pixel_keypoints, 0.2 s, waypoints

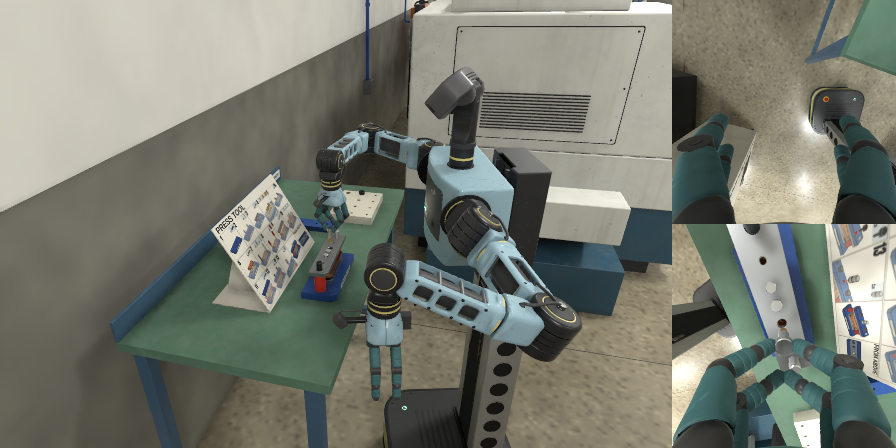R -10 3 1489, 3 87 50, -86 -22 45, 13, tips 19 -14 130, 19 15 130, -19 6 127, -19 -6 127. L 89 269 887, 3 88 47, -1 -47 88, 112, tips 19 66 131, 19 -66 131, -19 -66 131, -19 66 131. Base. Camera 1738, -3 -88 -47

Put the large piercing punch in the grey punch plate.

R494454499498506500492503496t500512495i500481492m500491495r500509495 L546635500542673500549749500 B500500500
